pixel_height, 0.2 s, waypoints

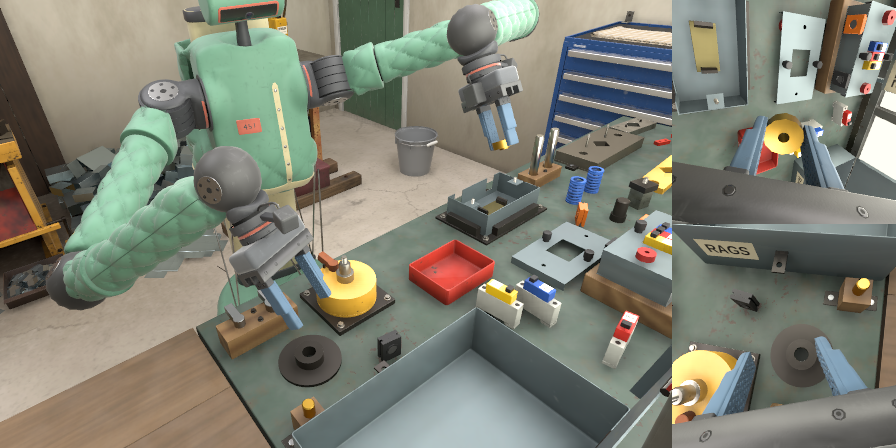R -67 441 478, 45 85 -28, -53 0 -85, 62. L 290 339 786, 25 86 -45, 38 -51 -77, 35. Base. Camera 539, -3 54 84, 100 6 0

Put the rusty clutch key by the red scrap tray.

R313273124501510502474 L502140201500500500490 B500500500
